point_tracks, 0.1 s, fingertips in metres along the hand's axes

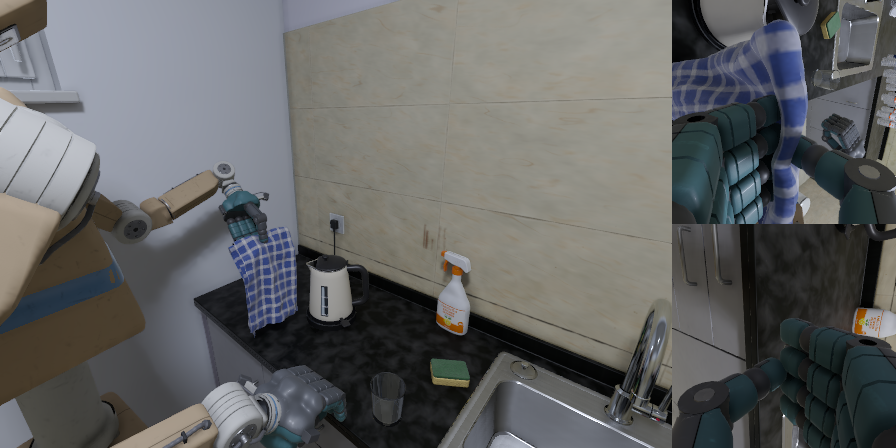R -32 388 686, 46 39 80, 42 -89 18, 0, tips 0 -11 178, 43 7 183, 14 7 183, -14 7 183, -43 7 183. L -243 49 1046, 53 82 -22, 50 -51 -70, 0, tips 0 14 176, 43 -8 182, 14 -8 182, -14 -8 182, -43 -8 182. Camera 1515, -3 -94 -34
0: (287.0, 409.7, 0.590)
1: (317.8, 410.2, 0.684)
2: (321.9, 400.9, 0.688)
3 thumb: (0.000, -0.011, 0.178)
4 index: (0.043, 0.007, 0.183)
5 middle: (0.014, 0.007, 0.183)
6 ring: (-0.014, 0.007, 0.183)
7 little: (-0.043, 0.007, 0.183)
10: (242.7, 208.4, 1.072)
11: (261.1, 236.8, 1.039)
12: (259.1, 239.7, 1.053)
13 thumb: (0.000, 0.014, 0.176)
14 index: (0.043, -0.008, 0.182)
15 middle: (0.014, -0.008, 0.182)
16 ring: (-0.014, -0.008, 0.182)
17 little: (-0.043, -0.008, 0.182)

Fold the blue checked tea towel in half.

3 thumb: (0.000, -0.014, 0.179)
4 index: (0.043, 0.005, 0.183)
5 middle: (0.014, 0.010, 0.183)
6 ring: (-0.014, 0.010, 0.183)
7 little: (-0.043, 0.005, 0.183)
10: (242.7, 208.3, 1.072)
11: (261.2, 236.7, 1.039)
12: (259.1, 239.7, 1.053)
13 thumb: (0.000, -0.002, 0.169)
14 index: (0.043, -0.001, 0.179)
15 middle: (0.014, -0.001, 0.179)
16 ring: (-0.014, -0.001, 0.179)
17 little: (-0.043, -0.001, 0.179)
